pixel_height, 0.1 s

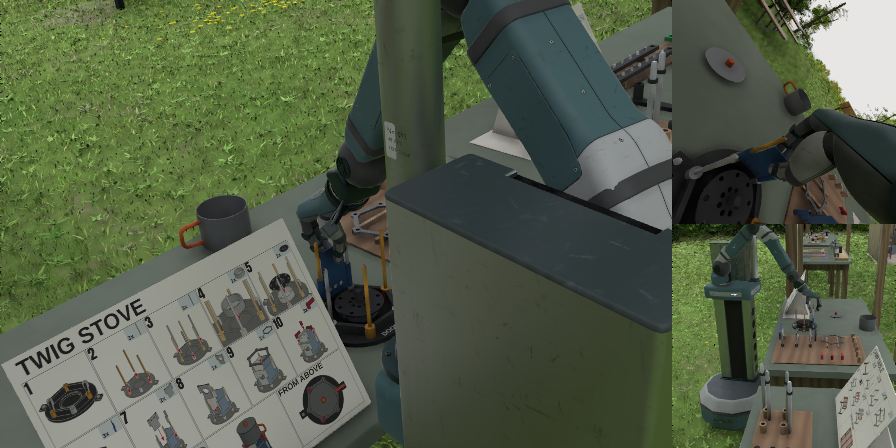R -72 640 1058, 11 98 17, -71 -4 70, 14, tips 15 32 124, 21 61 125, 5 61 125. Base. Camera 737, -5 49 87, 100 10 0

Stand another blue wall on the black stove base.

R329249100500500500501t500500500i500500500m499500500 B500500500
